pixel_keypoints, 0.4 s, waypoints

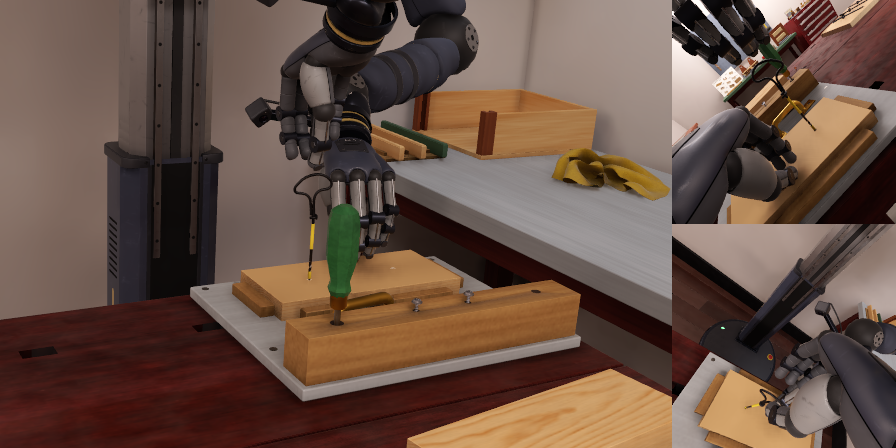R -30 -74 1013, -6 95 29, -44 -29 85, 29, tips 15 25 124, 21 68 126, 4 69 126, -13 70 122, -27 71 109. L 7 28 1112, 0 100 -9, -18 9 98, 2, tips 15 -39 124, 21 -56 125, 4 -56 125, -13 -56 121, -28 -58 109. Base. Camera 391, 7 -95 -29

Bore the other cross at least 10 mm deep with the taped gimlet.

R474224499475410502460393499t500500500i500501500m500500500r500500500l500500500 L507387503503546510508545497t499515503i500500500m500500499l500499500 B500500500
